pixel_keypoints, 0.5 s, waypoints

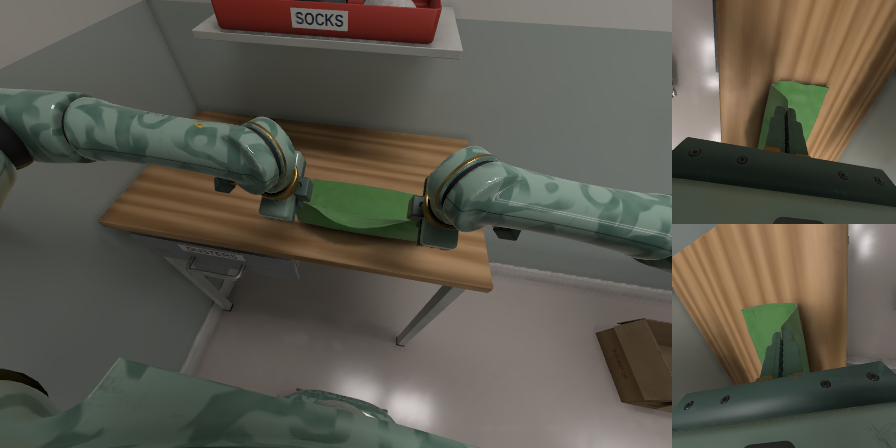R 166 -4 485, 8 16 98, -17 98 -14, 2. L -77 -45 516, 9 18 98, 18 -97 16, 2. Base. Head 11 54. Camera 1300, 0 -58 -81

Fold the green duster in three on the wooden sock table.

R607417584586453560586472551 L456384581470428559467444550 B500500500
